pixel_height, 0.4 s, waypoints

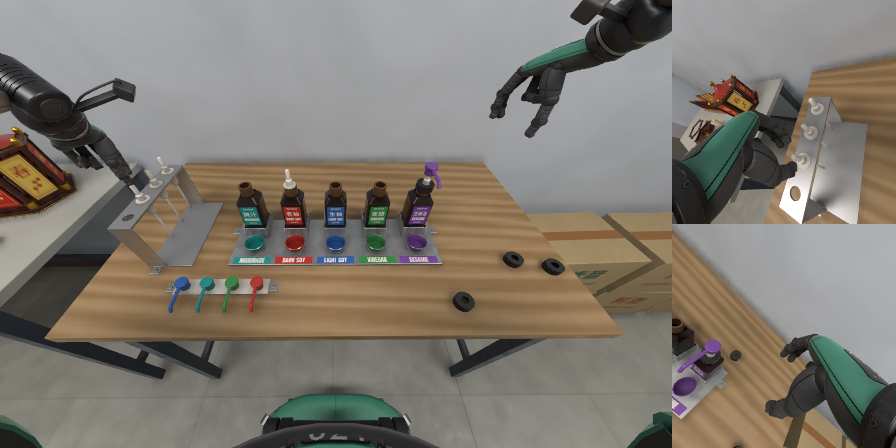R 353 187 452, -1 100 0, -21 0 98, 72, tips 15 3 124, 24 90 126, 6 90 126, -10 40 66, -21 39 59. L -471 293 418, 0 100 0, 70 0 -71, 29, tips 15 -25 124, 24 -69 126, 7 -68 125, -10 -40 66, -21 -40 59. Base. Head 0 41. Camera 517, 0 74 68, 100 0 0

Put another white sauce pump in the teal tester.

R513119330500500500501t500500500i500500500m500500500r500500500l501500500 L123175222500499501501t499501500r500500499l499500500 B500500500
